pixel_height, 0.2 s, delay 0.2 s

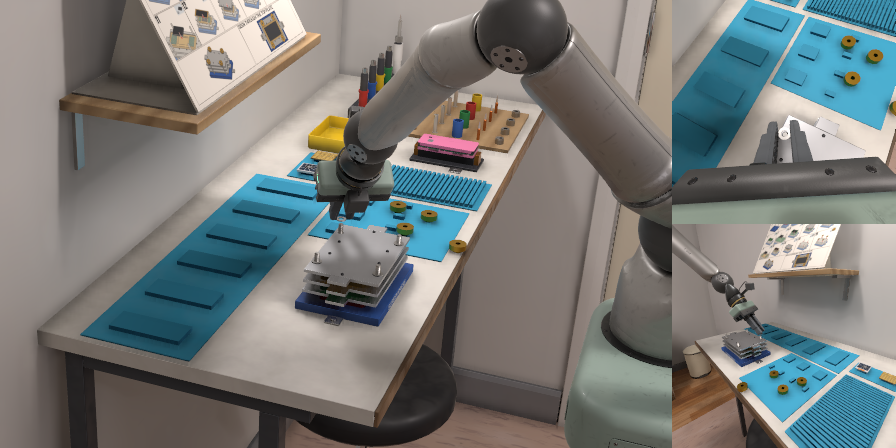R 47 740 1595, -14 80 59, 98 2 20, 14. Camera 839, 2 43 90, 100 -5 0

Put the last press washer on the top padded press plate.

R341212096500500500498
